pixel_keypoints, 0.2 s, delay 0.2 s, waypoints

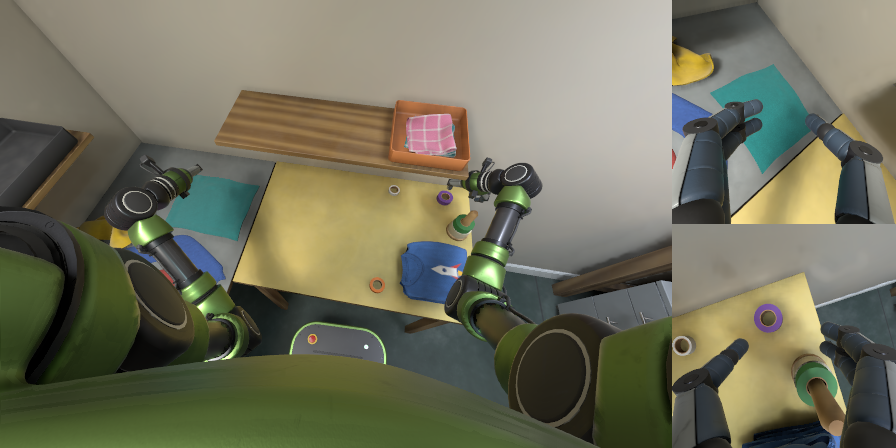R 447 -112 888, 16 9 98, 92 35 -18, 80, tips 0 -49 145, 12 48 147, -12 48 147. L -440 -128 740, -32 -24 92, 77 -63 10, 47, tips 0 33 145, 12 -31 146, -12 -32 147. Base. Camera 869, 0 -46 -89

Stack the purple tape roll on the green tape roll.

R629439549603442543634458542t500499500i500501500m500501500 L338438500t500500500i500500500m500500500 B500500501
